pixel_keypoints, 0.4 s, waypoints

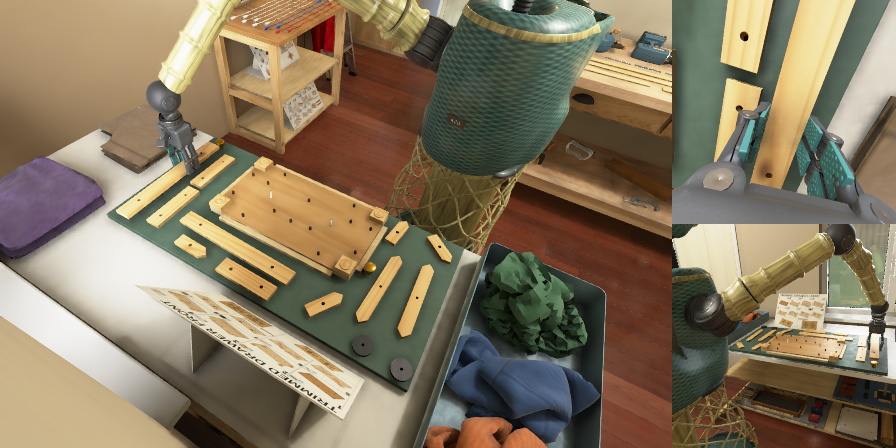R -486 -197 1127, -7 65 76, -88 -40 26, 44. Base. Camera 825, 7 -65 -76

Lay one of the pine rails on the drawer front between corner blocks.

R357346467374398474357393465 B500500500
